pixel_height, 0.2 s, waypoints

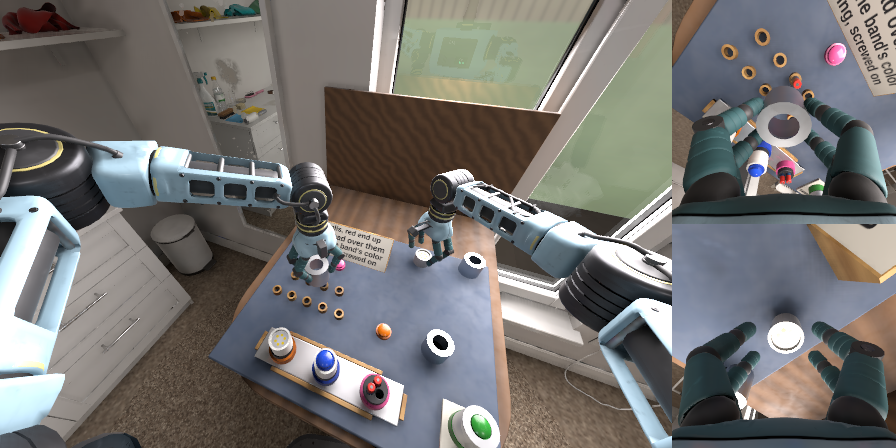R 257 527 437, -1 100 -1, -46 1 89, 57, tips 19 -36 131, 19 37 131, -19 37 131, -19 -37 131. L -44 450 324, 0 100 1, 89 -1 46, 40, tips 19 27 131, 19 -28 131, -19 -27 130, -19 27 131. Base. Camera 596, 0 69 72, 100 0 0

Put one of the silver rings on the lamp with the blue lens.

R425248068501500499501t500499500i500501500m500500500r500500500 L318293151498443500485t500489498i500518495m500516496r500485496 B500500500
